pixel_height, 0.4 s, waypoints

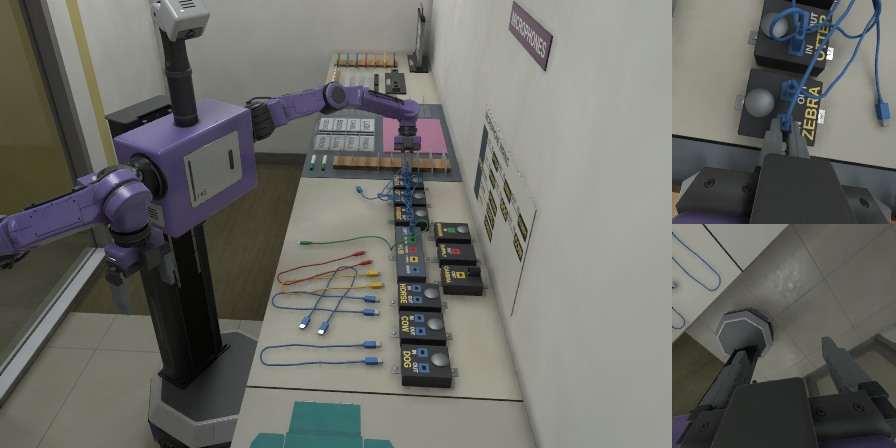R -362 662 791, 0 100 0, -53 0 -85, 94. L 256 892 1746, -2 86 -51, -100 1 6, 11. Base. Camera 951, 0 54 84, 100 0 0

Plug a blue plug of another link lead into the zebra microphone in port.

R147289290500500500500 L406169060502500501489 B500500500
